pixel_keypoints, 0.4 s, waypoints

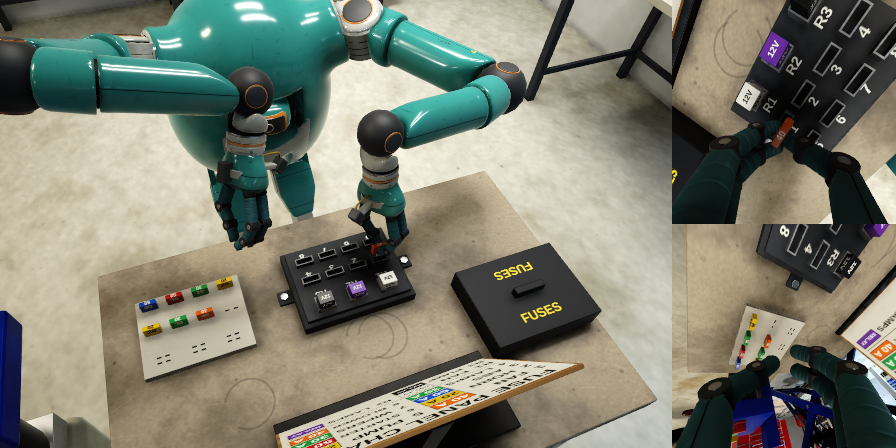R -160 21 804, -14 91 38, 74 35 -57, 10, tips 0 -13 143, 12 15 145, -12 14 145. L 84 35 908, 6 75 66, -76 -40 52, 0, tips 0 6 143, 12 -10 147, -12 -8 145. Base. Camera 814, 1 -61 -79

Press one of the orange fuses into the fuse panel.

R377440465380518510388539500t500495502i500503501m500504501 Lt500480489i500520490m500520489 B500500500
